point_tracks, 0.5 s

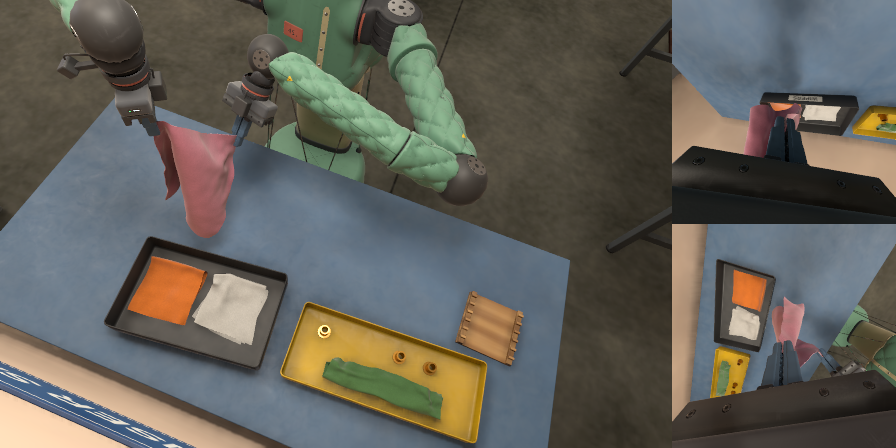R -331 -175 760, -10 44 89, -24 -88 41, 2. L -234 -198 991, -44 74 51, 81 57 -12, 2. Base. Camera 1089, 9 -44 -89
0: (128.8, 75.9, 0.653)
1: (151.9, 130.8, 0.755)
2: (151.1, 121.3, 0.764)
10: (253.1, 93.4, 0.929)
11: (239.2, 141.5, 0.989)
12: (231.9, 136.4, 0.992)
base: (0.000, 0.000, 0.000)

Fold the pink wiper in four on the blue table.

0: (147.1, 92.1, 0.673)
1: (168.6, 142.9, 0.776)
2: (164.5, 135.1, 0.783)
10: (256.3, 73.6, 0.912)
11: (250.5, 121.3, 0.993)
12: (243.3, 117.1, 0.995)
